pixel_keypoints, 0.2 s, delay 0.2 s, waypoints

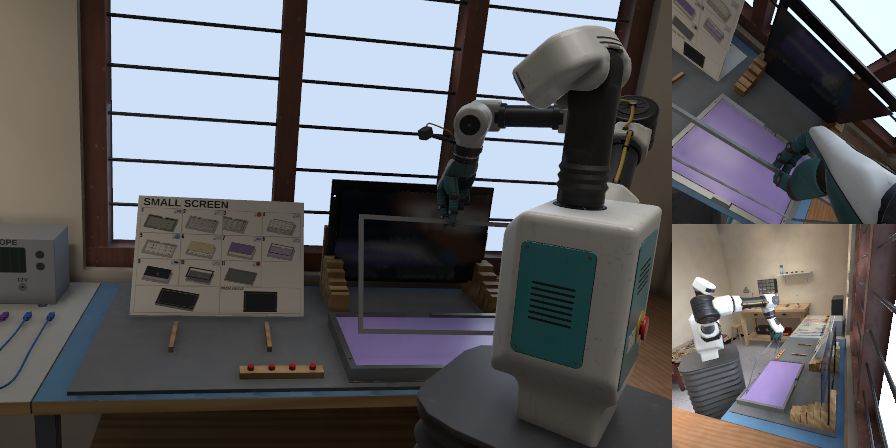R 258 -9 1309, 0 98 -18, -18 18 97, 0, tips 15 39 124, 24 53 126, 7 54 125, -10 43 56, -22 42 51. Base. Camera 1433, 8 -96 -25

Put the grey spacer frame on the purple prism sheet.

R610434494615510486610513491t502515494i497493497m499494497r500499500l501500500 B500500500
